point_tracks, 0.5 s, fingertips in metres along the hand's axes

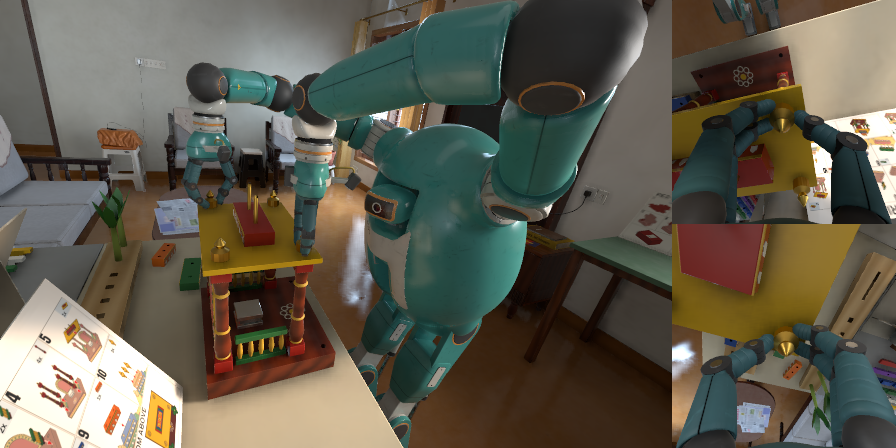R -275 -55 685, -12 91 39, -71 19 -68, 19, tips 0 -18 145, 12 17 146, -12 18 146. L -55 32 546, -12 92 38, 13 40 -91, 19, tips 0 18 145, 12 -17 146, -12 -18 146. Base. Camera 539, 12 -92 -38
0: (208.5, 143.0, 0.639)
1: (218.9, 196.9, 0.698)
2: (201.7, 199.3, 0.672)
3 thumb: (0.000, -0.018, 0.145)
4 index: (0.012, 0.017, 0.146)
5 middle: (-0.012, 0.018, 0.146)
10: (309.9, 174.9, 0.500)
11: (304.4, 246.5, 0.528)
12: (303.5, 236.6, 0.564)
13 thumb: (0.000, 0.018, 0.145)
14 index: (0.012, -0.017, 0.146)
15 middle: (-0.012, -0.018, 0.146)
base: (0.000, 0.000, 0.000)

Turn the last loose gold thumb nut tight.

0: (208.3, 143.2, 0.638)
1: (216.1, 198.4, 0.688)
2: (204.6, 198.3, 0.680)
3 thumb: (0.000, -0.003, 0.138)
4 index: (0.012, 0.005, 0.142)
5 middle: (-0.012, 0.004, 0.142)
10: (309.0, 174.6, 0.501)
11: (300.3, 243.6, 0.537)
12: (305.8, 238.6, 0.557)
13 thumb: (0.000, -0.004, 0.135)
14 index: (0.012, 0.000, 0.139)
15 middle: (-0.012, -0.001, 0.140)
